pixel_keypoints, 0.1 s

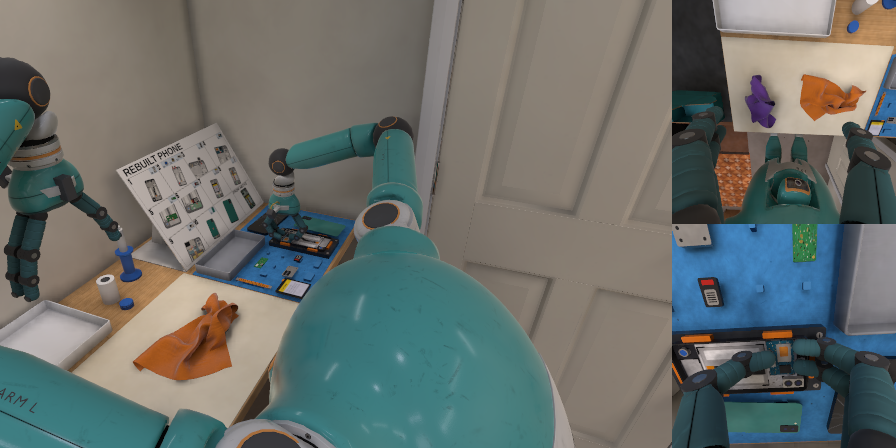R -143 42 1198, -2 86 50, -94 -19 29, 17, tips 0 -17 130, 12 17 131, -12 17 131. L -378 48 597, -2 86 51, 34 -47 81, 126, tips 0 75 145, 12 -74 147, -12 -74 147. Base. Camera 664, 2 -86 -50

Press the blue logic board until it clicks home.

R448465500456522499443517501t500499500i500501500m500501500 B500500500
